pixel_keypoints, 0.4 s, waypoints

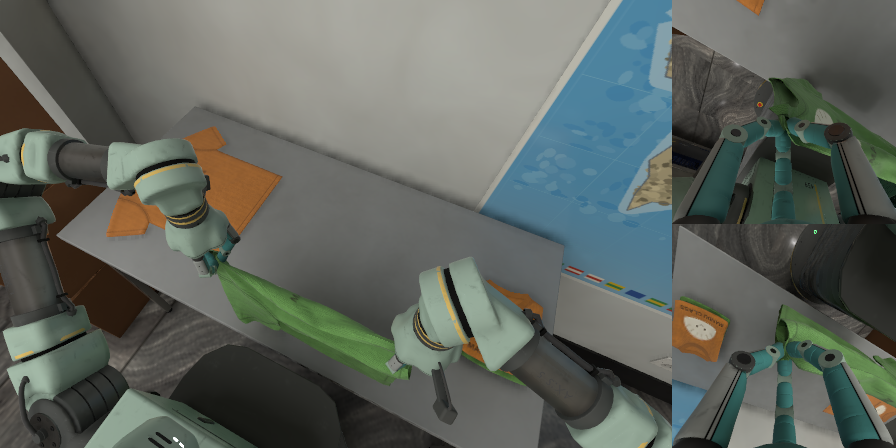R 118 210 553, -4 55 83, -90 -38 21, 3, tips 0 -5 147, 8 6 147, -10 7 147. L -222 67 631, -4 56 83, 82 -45 34, 1, tips 0 11 144, 6 -5 142, -5 -4 142. Base. Camera 888, 3 -53 -85

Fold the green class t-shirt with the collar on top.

R597625604589678573563658581t500526482i472483476m530482476 L383481589401535570387544564t500482489i481512486m518512485 B500500500
